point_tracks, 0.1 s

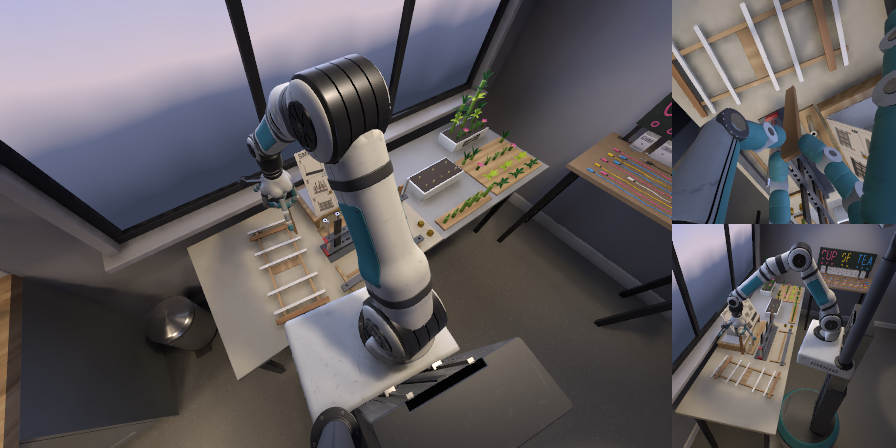R -187 -68 862, 0 55 84, 76 -54 36, 18, tips 0 -11 141, 107 -35 135, 16 12 145, -16 13 145, -106 -34 135. Base. Camera 1015, 0 -55 -83
0: (273.9, 178.9, 0.761)
1: (276.1, 206.0, 0.855)
2: (285.5, 200.3, 0.869)
3: (0.000, -0.011, 0.141)
4: (0.107, -0.035, 0.135)
5: (0.016, 0.012, 0.145)
6: (-0.016, 0.013, 0.145)
7: (-0.106, -0.034, 0.135)
base: (0.000, 0.000, 0.000)

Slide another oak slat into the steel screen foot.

0: (280.5, 170.5, 0.745)
1: (284.4, 198.2, 0.841)
2: (289.3, 194.3, 0.850)
3: (0.000, -0.011, 0.140)
4: (0.101, -0.033, 0.140)
5: (0.007, 0.010, 0.141)
6: (-0.007, 0.010, 0.141)
7: (-0.100, -0.032, 0.140)
